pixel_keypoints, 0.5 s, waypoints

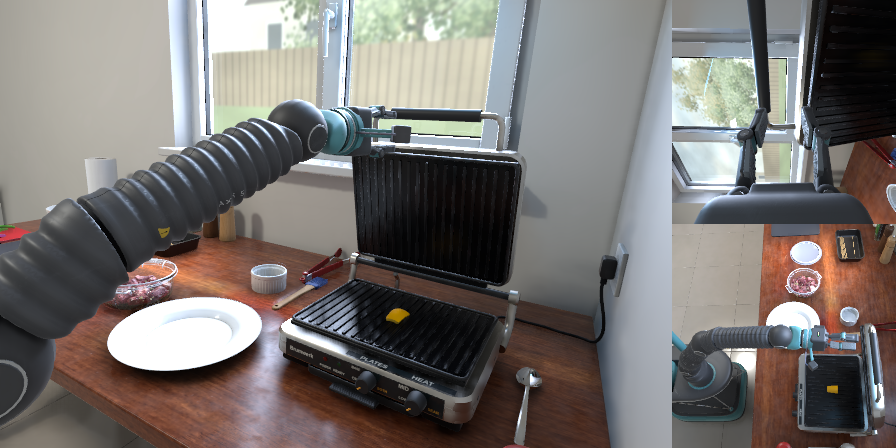R 88 -161 699, 60 -18 78, 0 97 22, 44. Camera 1170, 5 -97 -24

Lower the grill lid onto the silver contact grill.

R530368598564305545566356571
